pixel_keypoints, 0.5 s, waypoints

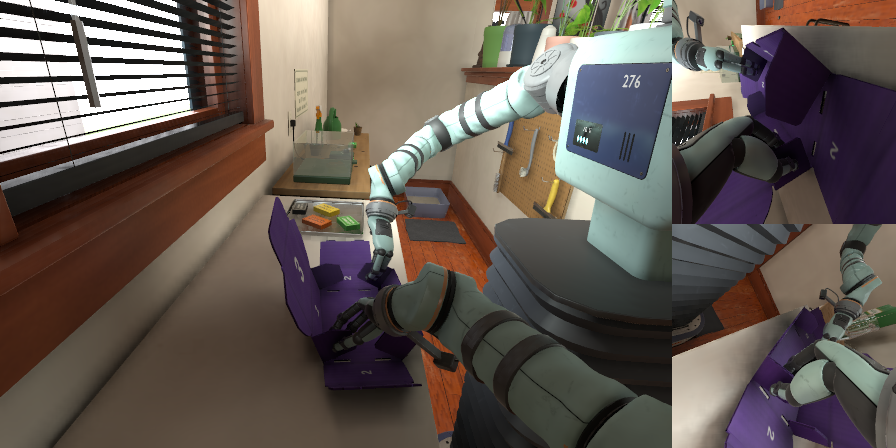R 75 103 736, -30 88 36, 7 39 -92, 0, tips 13 34 104, 18 43 105, 5 44 105. L 3 183 551, -70 68 22, 5 35 -93, 0, tips 14 -35 104, 18 -44 105, 3 -43 105. Base. Camera 424, 2 -92 -40

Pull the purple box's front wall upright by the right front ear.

R546500482541577489542585489t505533480i498478488m500486492 L558611481499687497501674497t504468480i498522487m501513492 B500500500
